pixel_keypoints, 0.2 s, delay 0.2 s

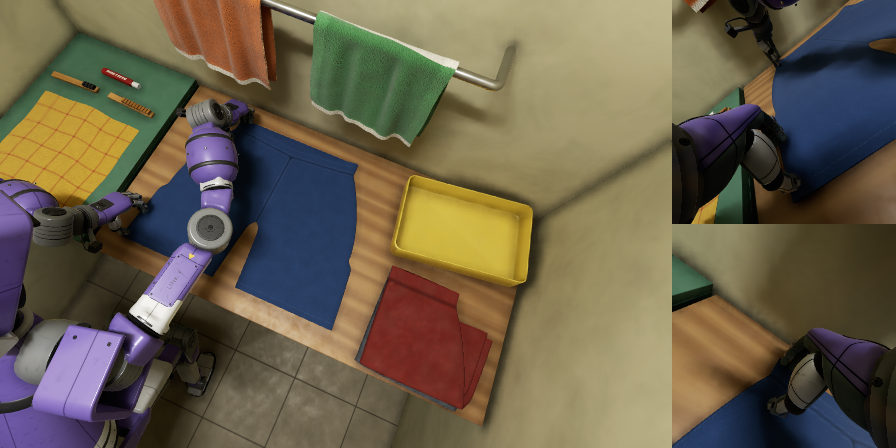R -300 -294 1096, -5 33 94, 39 -86 32, 56, tips 15 12 124, 21 82 125, 4 83 125, -12 83 122. L -550 -12 983, -5 33 94, -45 84 -31, 56, tips 15 -11 124, 21 -82 125, 4 -83 125, -12 -83 122. Base. Camera 987, 5 -33 -94

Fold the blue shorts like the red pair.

R392317502t500500500i500501500m500500500r500500500 L275468502289512501308474503t500499500i500499500m500500500r500500500 B500500500
